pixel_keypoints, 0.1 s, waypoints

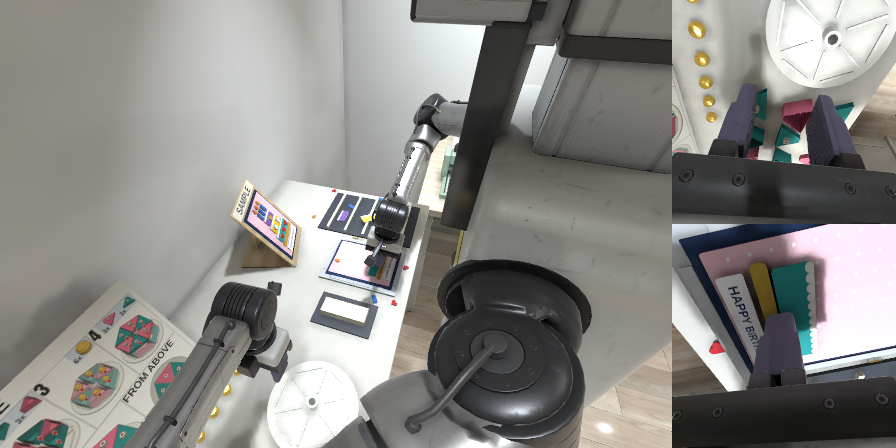R 130 105 961, -7 72 69, -94 -28 19, 0. L -125 254 592, 4 74 67, 94 20 -28, 44. Base. Camera 763, -4 -74 -67

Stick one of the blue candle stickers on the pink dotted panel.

R544515464549568448533566450 L417655499446716500415699499 B499500500
